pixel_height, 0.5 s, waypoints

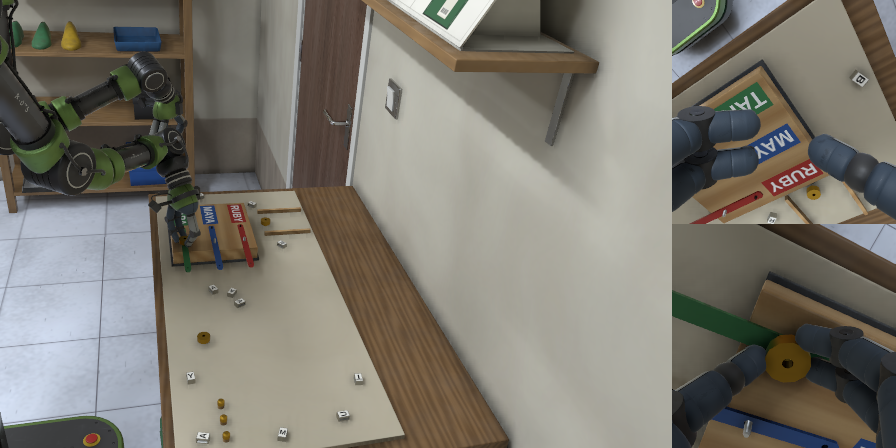R -294 880 1362, 0 100 1, -71 0 71, 18, tips 0 -18 144, 12 15 145, -12 19 146. L -373 740 1587, 3 100 -1, 38 -1 93, 26, tips 0 22 129, 12 -21 131, -12 -21 131. Base. Camera 957, 5 51 86, 100 -10 0

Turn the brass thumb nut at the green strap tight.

R183237077500632501485t500510497i500495499m500492498 L169146216500500500501t500501500i500500500m500500500 B500500500
